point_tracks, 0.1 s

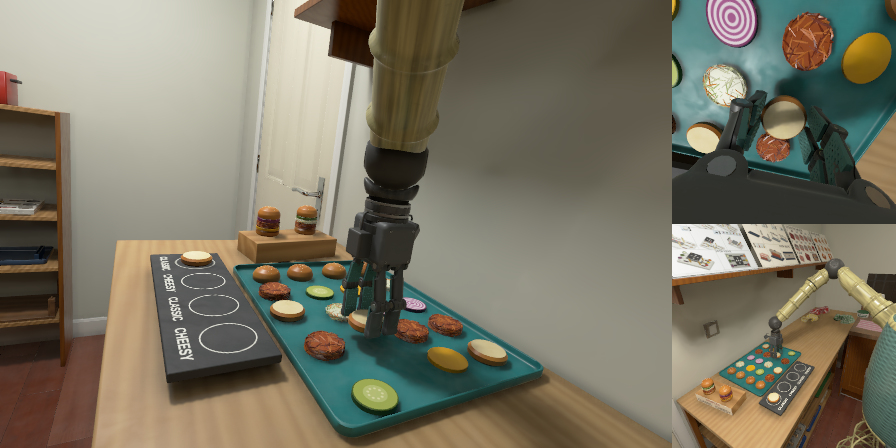R 49 134 538, -14 97 21, 47 25 -85, 54. Base. Camera 285, 14 -97 -21
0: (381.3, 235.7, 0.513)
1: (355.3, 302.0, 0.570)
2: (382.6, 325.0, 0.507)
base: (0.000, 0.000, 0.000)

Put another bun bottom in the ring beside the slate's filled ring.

0: (351.8, 220.0, 0.525)
1: (329.7, 287.1, 0.579)
2: (352.2, 306.6, 0.520)
